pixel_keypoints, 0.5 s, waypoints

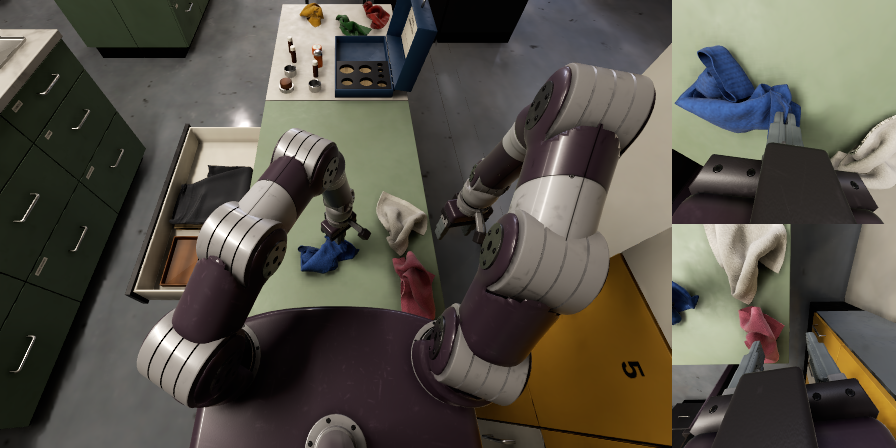R 304 19 786, 0 49 87, 98 -15 8, 61. L 8 45 937, 0 49 87, 75 -57 32, 4. Base. Head 0 60. Camera 1021, 0 -50 -87

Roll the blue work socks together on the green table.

R632472499599514500630505500 L502491503504518501500522504 B501500500
